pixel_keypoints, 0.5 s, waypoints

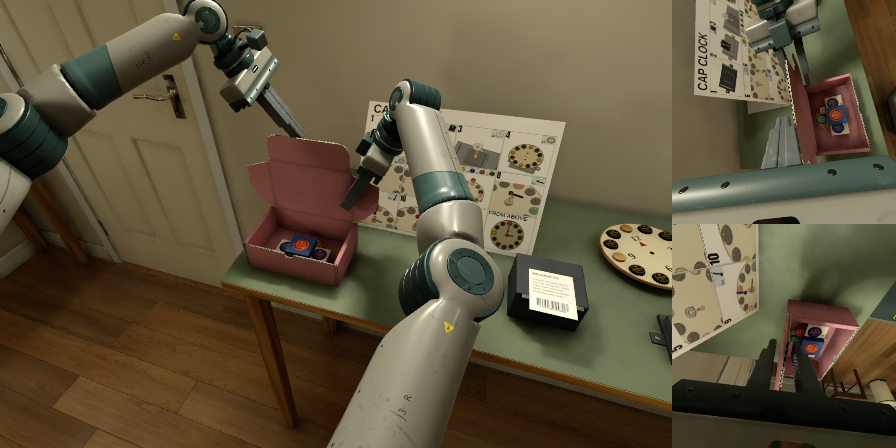R 30 -54 843, -40 58 71, -34 62 -70, 26. L -82 -189 806, 55 59 58, -32 80 -51, 0. Base. Camera 644, -4 -76 -65

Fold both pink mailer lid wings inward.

R539405501514457493510468509 L422295501458368501462359501 B500500500
